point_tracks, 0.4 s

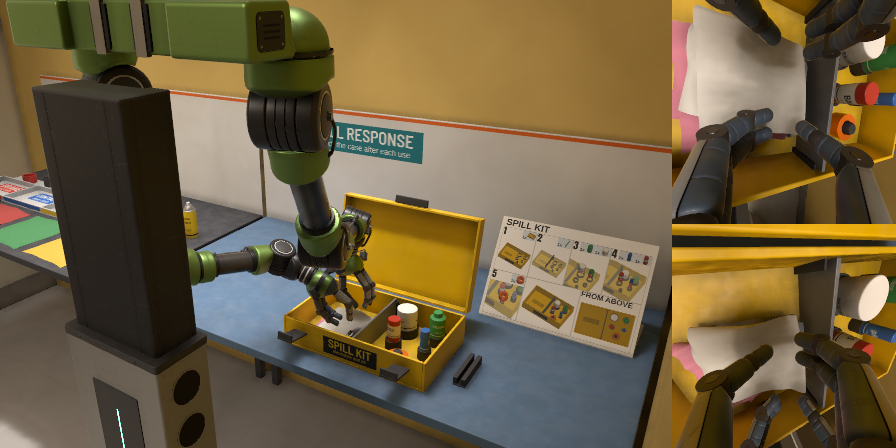R 69 220 1665, 32 94 8, 76 -20 -62, 23, tips 0 -21 145, 12 20 147, -12 20 147. L 17 250 1592, 50 79 36, 76 -20 -62, 24, tips 0 21 145, 12 -20 147, -12 -20 147. Base. Camera 1736, -1 -93 -38
0: (346.2, 261.2, 1.655)
1: (353.6, 302.2, 1.678)
2: (365.7, 300.4, 1.652)
3: (0.000, -0.021, 0.145)
4: (0.012, 0.020, 0.147)
5: (-0.012, 0.020, 0.147)
10: (318.7, 282.4, 1.549)
11: (347.8, 315.2, 1.579)
12: (335.1, 316.9, 1.606)
13: (0.000, 0.021, 0.145)
14: (0.012, -0.020, 0.147)
15: (-0.012, -0.020, 0.147)
base: (0.000, 0.000, 0.000)

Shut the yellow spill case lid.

0: (349.3, 245.8, 1.632)
1: (353.4, 286.9, 1.666)
2: (366.0, 286.4, 1.640)
3: (0.000, -0.020, 0.145)
4: (0.012, 0.019, 0.147)
10: (312.8, 267.9, 1.527)
11: (339.4, 301.9, 1.567)
12: (326.2, 302.2, 1.593)
14: (0.012, -0.021, 0.146)
15: (-0.012, -0.020, 0.146)
